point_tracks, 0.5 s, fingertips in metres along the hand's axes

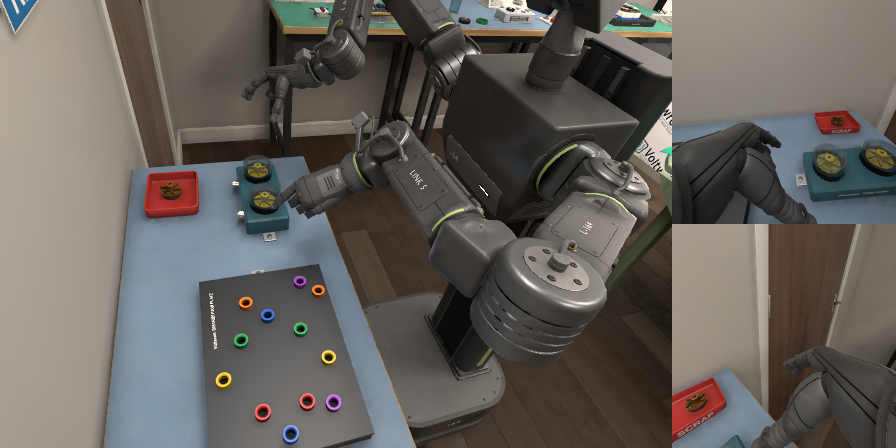R -158 -247 845, -58 77 25, -64 -63 45, 81, tips 12 -10 103, 20 89 104, 5 90 106, -8 34 56, -18 32 50. L -62 -47 709, -39 23 89, 84 -31 45, 61, tips 13 10 103, 12 -89 104, 5 -37 62, -8 -34 55, -18 -33 50. Base. Camera 582, 11 -72 -69
0: (291.2, 54.7, 0.814)
1: (273.0, 117.2, 0.822)
2: (246.4, 93.4, 0.867)
3 thumb: (0.012, -0.010, 0.103)
4 index: (0.020, 0.089, 0.104)
5 middle: (0.005, 0.090, 0.106)
6 ring: (-0.008, 0.034, 0.056)
7 little: (-0.018, 0.032, 0.050)
10: (325.0, 172.9, 0.603)
11: (319.1, 190.0, 0.728)
12: (279.0, 202.8, 0.691)
13 thumb: (0.013, 0.010, 0.103)
14 index: (0.012, -0.089, 0.104)
15 middle: (0.005, -0.037, 0.062)
16 ring: (-0.008, -0.034, 0.055)
17 little: (-0.018, -0.033, 0.050)
base: (0.000, 0.000, 0.000)

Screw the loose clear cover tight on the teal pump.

done
